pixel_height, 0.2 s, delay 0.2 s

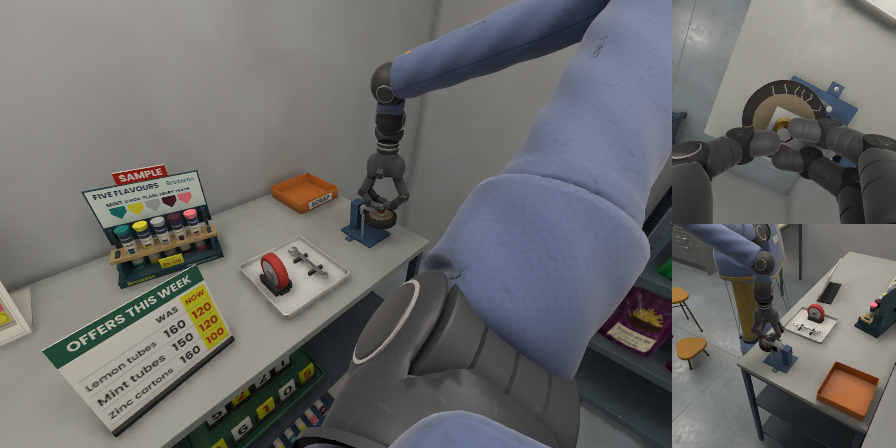R 141 452 760, 0 100 -1, -91 1 41, 0, tips 0 -15 159, 15 13 161, -15 -1 156. Base. Head -62 34. Camera 579, 0 56 83, 100 0 0

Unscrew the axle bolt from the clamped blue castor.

R379206127500407501500t500513493i500488493m500497499 B500500500 E500500
